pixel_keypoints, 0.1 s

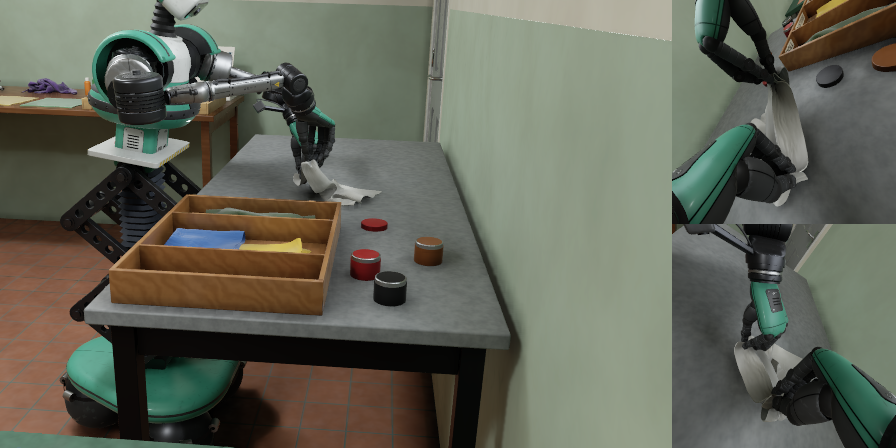R -62 -164 1640, -2 95 32, 51 -26 82, 0, tips 16 40 125, 23 51 126, 4 49 125, -13 47 122, -28 49 109. L -86 -132 1786, -4 95 31, -59 -27 76, 0, tips 15 -36 125, 21 -50 126, 3 -51 126, -12 -47 122, -27 -49 109. Base. Camera 1325, 3 -95 -32

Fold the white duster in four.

R476316502473392502478389502t504533484i496480491m501493496l500500500 L473339502470406502474408502t504463482i497521490m502511494r500500500l500500500 B500500500
